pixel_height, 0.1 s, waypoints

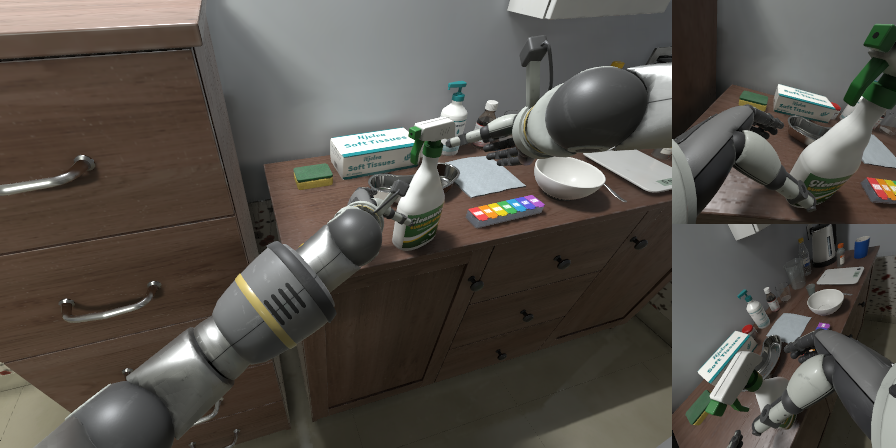R 207 231 458, -59 55 59, 80 26 55, 81, tips 13 -10 103, 18 89 104, 3 90 105, -11 90 102, -24 88 86. L 96 367 472, 70 53 48, 56 0 -83, 81, tips 13 10 103, 18 -89 104, 3 -89 105, -11 -90 102, -24 -88 86. Camera 492, 0 65 76, 100 0 0

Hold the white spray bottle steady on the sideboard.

R462144252t500503501i500498501r500497500l500498501 L399208107500500500498t500495501i500505501m500506500r500506500l500504502
